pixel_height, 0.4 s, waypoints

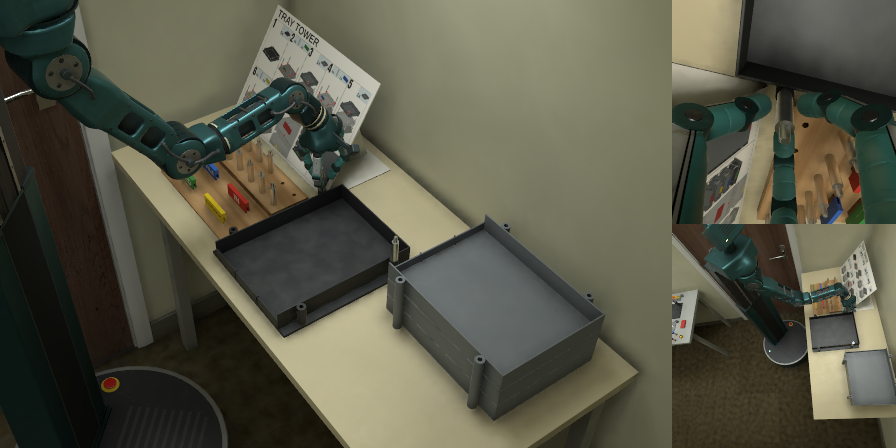R -32 1267 1506, 0 100 0, -95 0 -32, 25, tips 0 -21 152, 18 10 152, -18 10 153. Base. Camera 1363, 0 68 73, 100 0 0

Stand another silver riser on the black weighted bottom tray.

R320162132500505499503t500498500i501501500m499501500 B500500500
